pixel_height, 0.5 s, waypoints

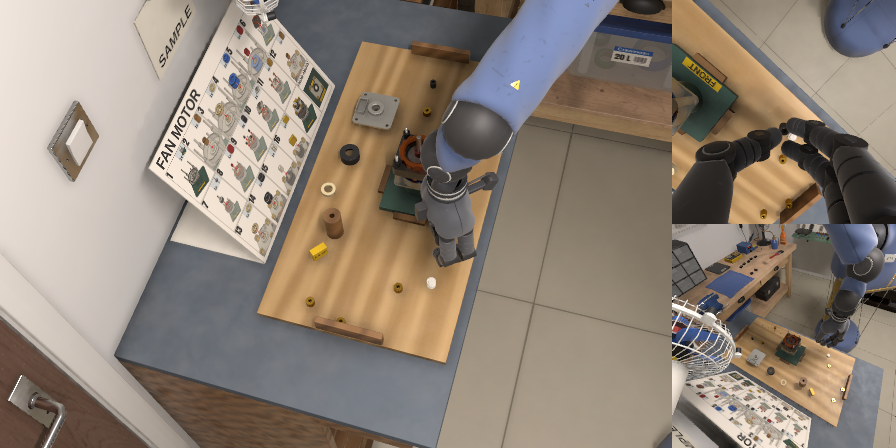R 62 1223 645, 0 100 -1, 36 -1 -93, 1, tips 0 -14 176, 15 12 179, -15 8 177. Base. Camera 1330, -9 87 49, 100 10 0

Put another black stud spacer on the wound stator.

R432171183501459500499t500503499i500495498m500500500 B500500500
